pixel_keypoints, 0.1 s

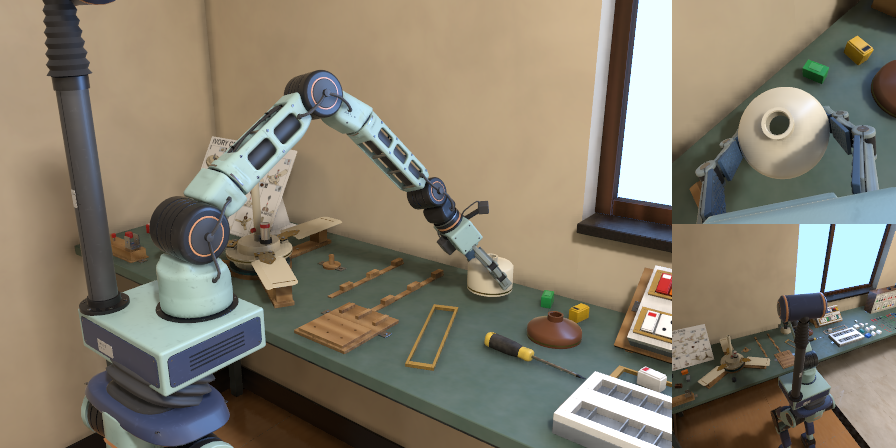R 373 120 1591, 61 67 42, 30 29 -91, 104. Base. Camera 689, -3 -95 -31

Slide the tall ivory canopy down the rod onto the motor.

R627517498642555496666580500
